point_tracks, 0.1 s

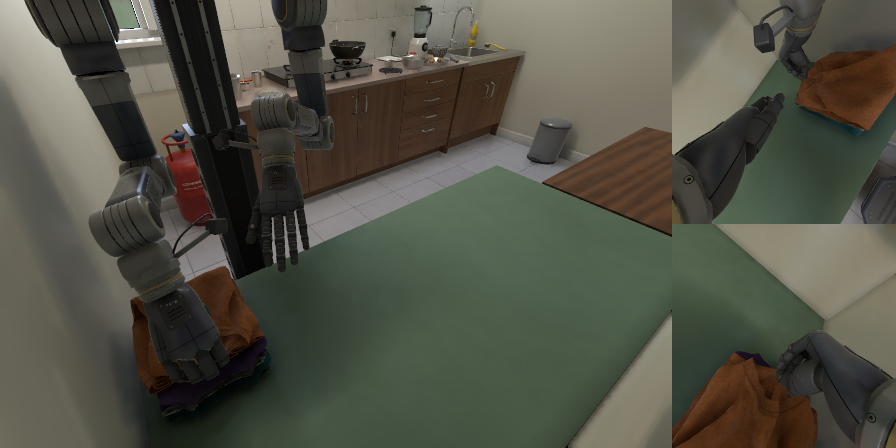R -191 210 486, 4 75 66, 60 51 -62, 0, tips 16 44 122, 21 57 125, 4 55 124, -12 54 122, -28 56 109. L -115 25 613, 2 79 61, -12 -60 79, 30, tips 56 -104 74, 26 -143 97, 5 -154 102, -17 -145 97, -39 -120 88. Base. Camera 1354, -2 -79 -61
0: (187.9, 312.4, 0.408)
1: (212.4, 350.2, 0.492)
2: (216.9, 359.9, 0.480)
3: (0.016, 0.044, 0.122)
4: (0.021, 0.057, 0.125)
5: (0.004, 0.055, 0.124)
6: (-0.012, 0.054, 0.122)
7: (-0.028, 0.056, 0.109)
10: (268.8, 183.2, 0.539)
11: (278.1, 227.8, 0.632)
12: (277.4, 243.6, 0.593)
13: (0.056, -0.104, 0.074)
14: (0.026, -0.143, 0.097)
15: (0.005, -0.154, 0.102)
16: (-0.017, -0.145, 0.097)
17: (-0.039, -0.120, 0.088)
base: (0.000, 0.000, 0.000)

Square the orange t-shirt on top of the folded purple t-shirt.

0: (188.1, 313.5, 0.406)
1: (211.0, 347.5, 0.496)
2: (219.0, 364.9, 0.474)
3: (0.015, 0.030, 0.124)
4: (0.021, 0.063, 0.125)
5: (0.004, 0.063, 0.125)
6: (-0.012, 0.063, 0.122)
7: (-0.027, 0.064, 0.109)
10: (268.8, 183.2, 0.539)
11: (278.1, 227.8, 0.632)
12: (277.4, 243.5, 0.593)
15: (0.004, -0.153, 0.102)
16: (-0.018, -0.144, 0.097)
17: (-0.040, -0.123, 0.085)
